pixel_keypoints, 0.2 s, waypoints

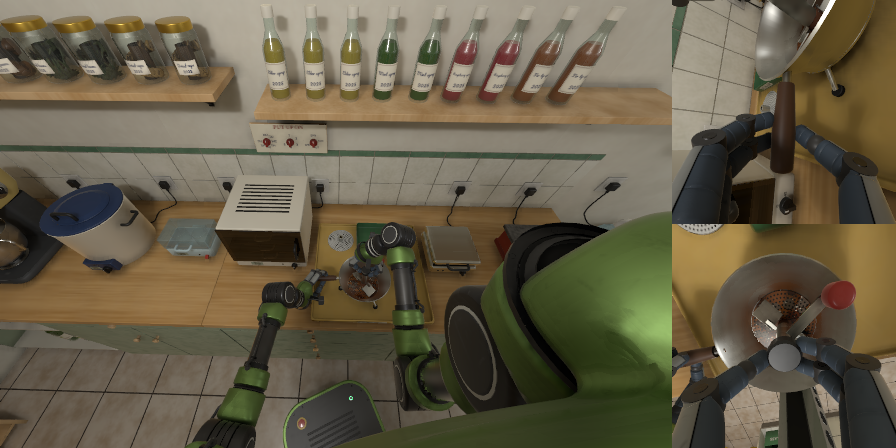R 106 166 867, 1 62 79, 99 11 -10, 23, tips 0 -21 143, 12 20 146, -12 17 145. L -50 203 914, 52 -30 80, -2 93 36, 17, tips 0 18 145, 12 -17 146, -12 -15 146. Base. Camera 1824, 0 -62 -78

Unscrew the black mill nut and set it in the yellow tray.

R532542499525569495533567503t500528487i500475490m500479491 L466605500486583497486575503t500489496i500510497m500507497 B500500500
